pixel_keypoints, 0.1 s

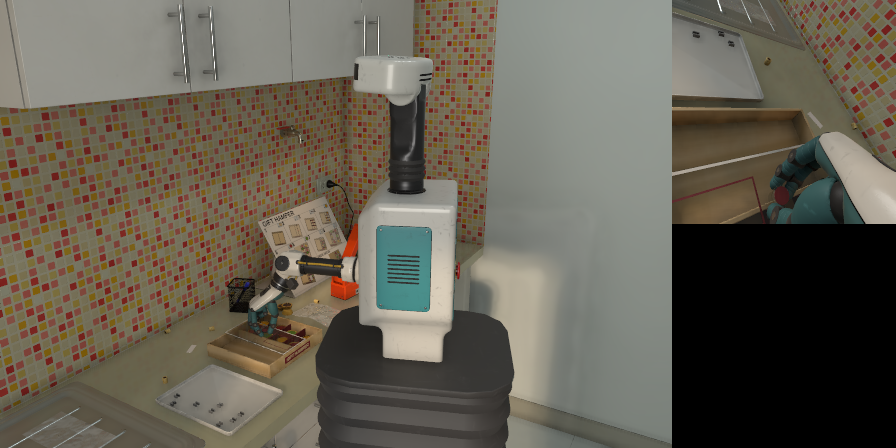R -210 316 1729, 6 96 27, -98 11 -17, 11, tips 15 33 124, 24 59 125, 6 59 125, -10 42 56, -22 42 51. Base. Camera 860, -2 -96 -29

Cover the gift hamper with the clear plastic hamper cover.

R433595516440649515433651517t501512496i499494498m500496498r500500500l500500500 B500500500
